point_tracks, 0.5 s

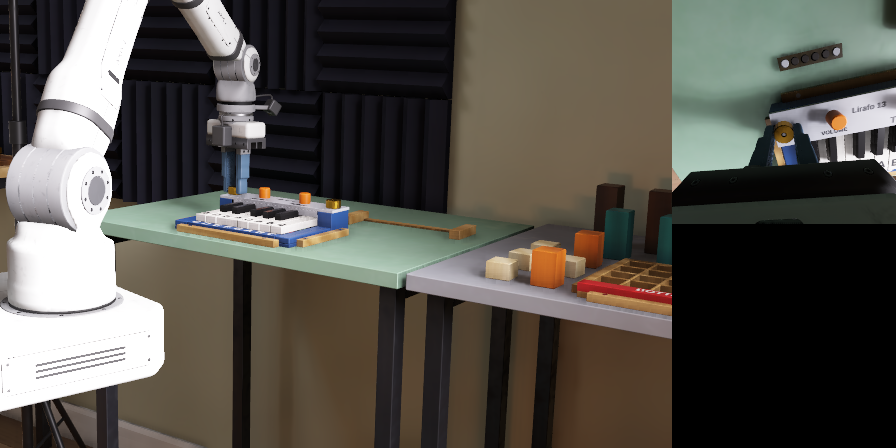R -186 -70 1852, -3 98 17, 75 14 -65, 24. Base. Camera 1119, 3 -98 -18
0: (235.0, 120.2, 1.831)
1: (226.2, 183.9, 1.866)
2: (242.4, 186.6, 1.838)
base: (0.000, 0.000, 0.000)

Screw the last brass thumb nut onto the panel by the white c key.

0: (235.4, 120.3, 1.832)
1: (234.7, 183.9, 1.872)
2: (235.2, 186.8, 1.833)
